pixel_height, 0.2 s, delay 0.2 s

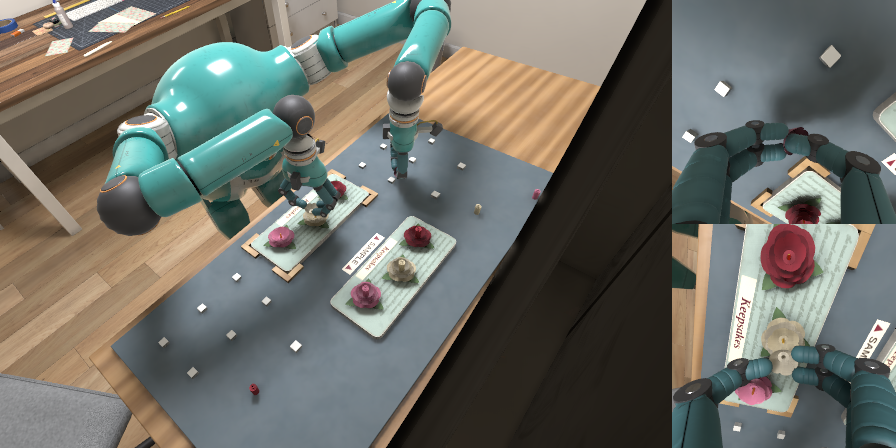R -100 646 584, 1 100 -1, 93 -1 -36, 18, tips 0 -20 130, 12 15 131, -12 15 131. L 101 663 707, -1 100 3, -3 3 -100, 0, tips 0 9 129, 12 -4 130, -12 -4 130. Base. Camera 715, -6 77 64, 100 7 0

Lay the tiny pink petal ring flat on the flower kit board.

R311208069500500500485t500502499i500498499m500499499 L415172035471500500500t500499500i500502500m500502500 B500500500
